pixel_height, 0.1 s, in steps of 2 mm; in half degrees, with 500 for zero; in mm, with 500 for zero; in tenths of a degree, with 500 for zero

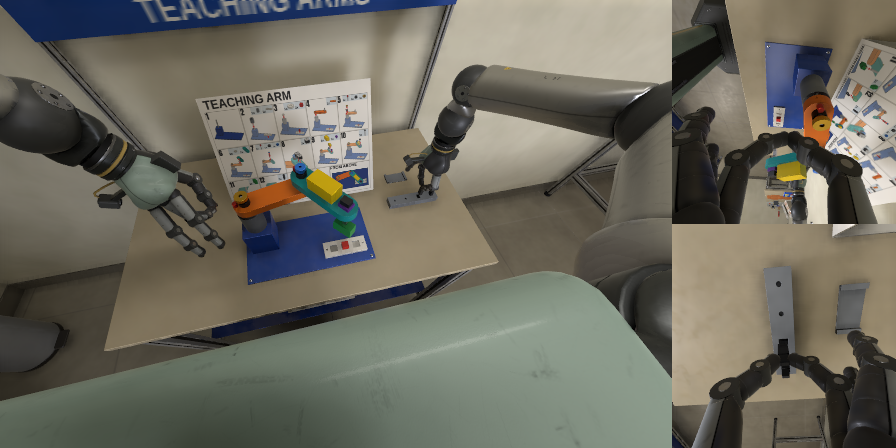R 282 588 492, 0 100 0, -21 0 98, 7, tips 0 -13 145, 23 78 145, 0 12 146, -23 78 145. L -243 379 256, 40 91 9, -23 0 97, 0, tips 0 11 141, 23 -82 143, 0 0 142, -23 -84 143. Base. Camera 1491, 0 86 51, 100 0 0

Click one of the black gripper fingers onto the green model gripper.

R423183451500500500493t500510496i500500500m500484493r500500500 L209208556t500495498i500507503m500508495r500507504 B500500500
